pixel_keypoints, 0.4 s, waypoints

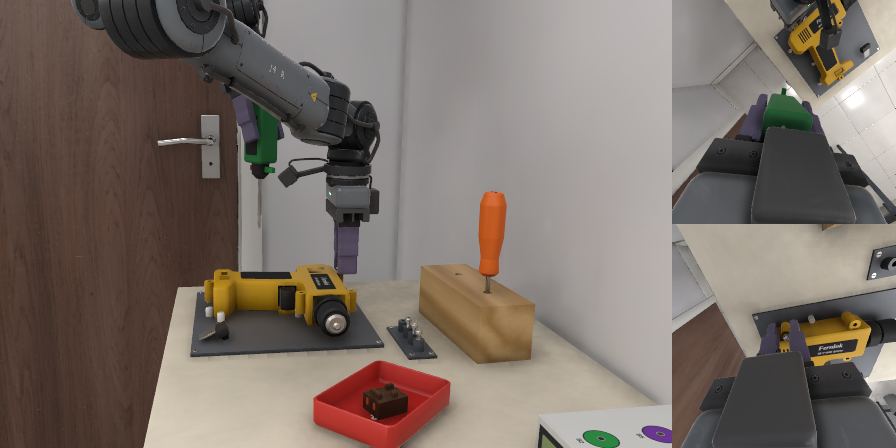R 14 60 959, -2 98 19, 18 19 -97, 18. L -119 -148 1037, 22 97 -3, -64 12 -76, 46. Base. Camera 297, 2 -98 -19

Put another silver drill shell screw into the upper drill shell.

R511424493507538493513546493 L411258500414363503439363497 B500500500
